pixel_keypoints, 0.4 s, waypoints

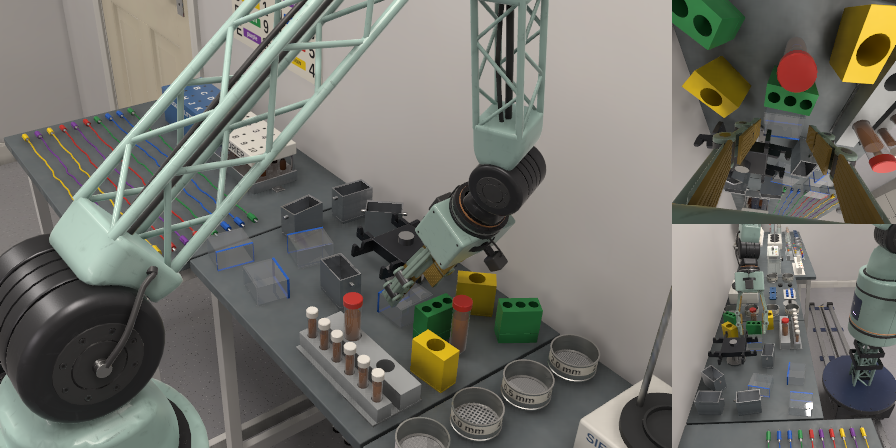R 139 106 1374, -31 51 80, -80 32 -51, 85. Camera 913, 1 -84 -54

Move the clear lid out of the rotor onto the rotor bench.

R601565514596596513552628515
